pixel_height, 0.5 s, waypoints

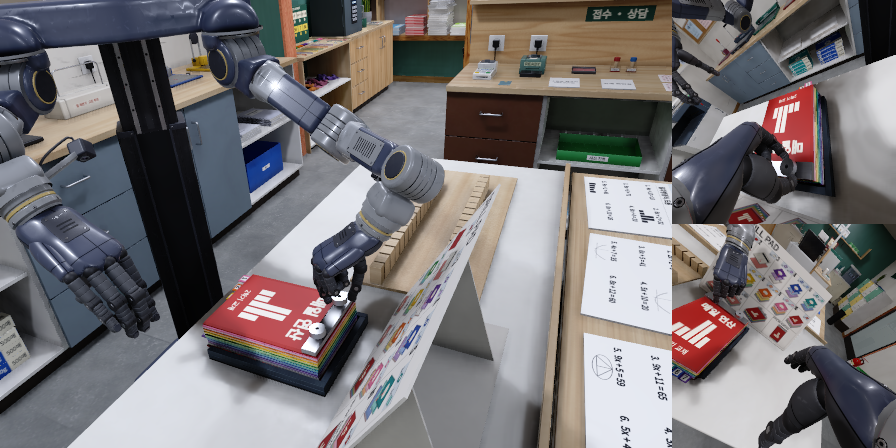R -305 361 472, 0 100 -1, 90 0 -43, 96, tips 15 -12 123, 21 106 124, 4 106 125, -13 107 122, -28 104 102. L -24 473 615, 0 100 0, 100 0 10, 13, tips 15 -28 124, 16 -66 126, 6 -45 63, -10 -43 56, -22 -42 51. Base. Camera 562, -3 48 87, 100 6 0

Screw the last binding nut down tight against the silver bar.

R114304201500500500500t500500500 L339294088500386500506t500504500i499496499m500501508r500502505l500502505 B500500500
